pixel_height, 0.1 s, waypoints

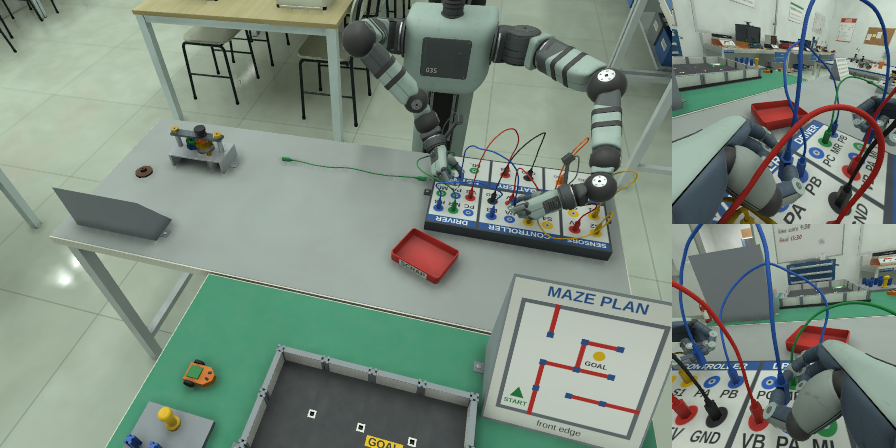R 297 836 928, 71 56 -43, -51 -1 -86, 3, tips 14 28 90, 15 48 91, 5 38 53, -8 37 46. L 406 836 838, -57 56 60, 73 2 68, 2, tips 14 -28 90, 15 -48 91, 6 -38 53, -8 -35 47. Base. Camera 925, -4 73 69, 100 5 0

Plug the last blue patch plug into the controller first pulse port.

R460184077496500501499t500506498i501494497m500500500r500500500 L509206076498499502498t501493497i501507496m500500500r500500500 B500501500
